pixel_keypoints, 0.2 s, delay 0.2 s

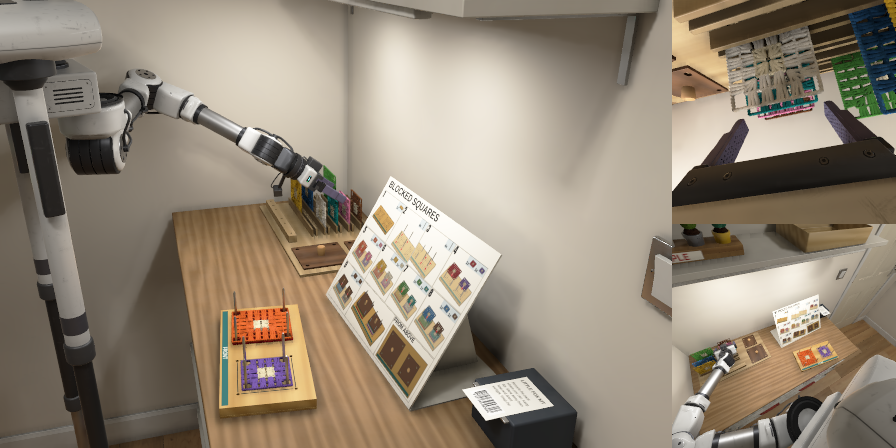R -3 -88 1759, 78 45 44, -29 -36 88, 104. Base. Camera 702, 0 -92 -38

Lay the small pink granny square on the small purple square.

R470421505512465505499444505 B500500500
